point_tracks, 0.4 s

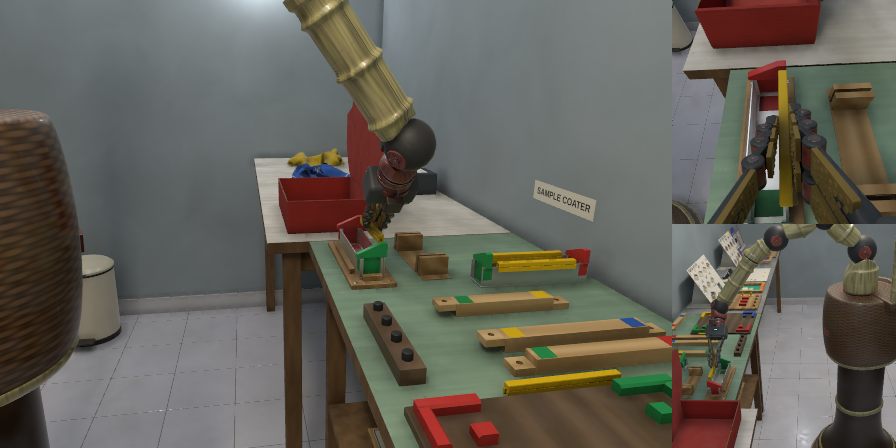R 77 -7 1030, -14 43 89, 98 -4 17, 11. Base. Camera 374, 1 -96 -27
0: (385.5, 191.7, 0.923)
1: (364.8, 219.8, 1.027)
2: (379.2, 219.3, 1.032)
base: (0.000, 0.000, 0.000)

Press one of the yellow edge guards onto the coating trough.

0: (384.8, 201.8, 0.926)
1: (367.0, 229.1, 1.031)
2: (376.3, 228.7, 1.035)
